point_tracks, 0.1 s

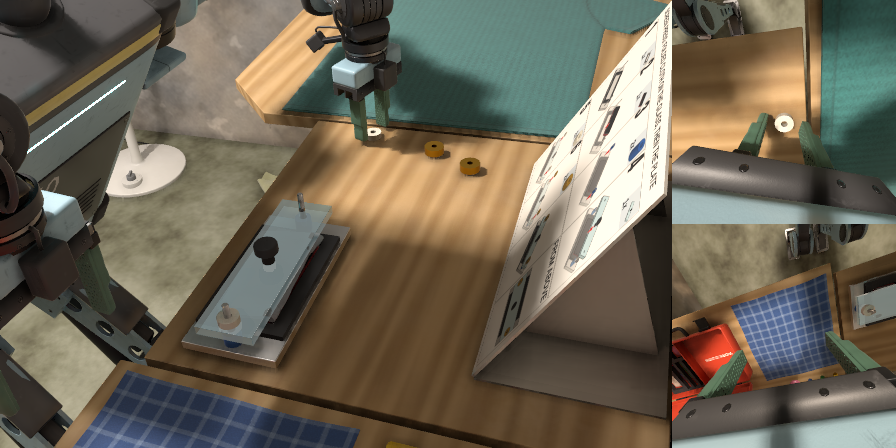R -234 102 638, 9 79 60, 42 -58 70, 110. L 57 -157 1221, 10 80 60, 64 -51 57, 44. Camera 635, -9 -79 -60
0: (3.0, 231.9, 0.566)
1: (-3.5, 403.4, 0.593)
2: (103.3, 295.3, 0.684)
10: (365.4, 54.2, 1.149)
11: (383.1, 115.5, 1.239)
12: (358.2, 133.0, 1.203)

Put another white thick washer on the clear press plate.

10: (365.8, 58.2, 1.153)
11: (383.3, 119.1, 1.243)
12: (358.6, 136.6, 1.207)
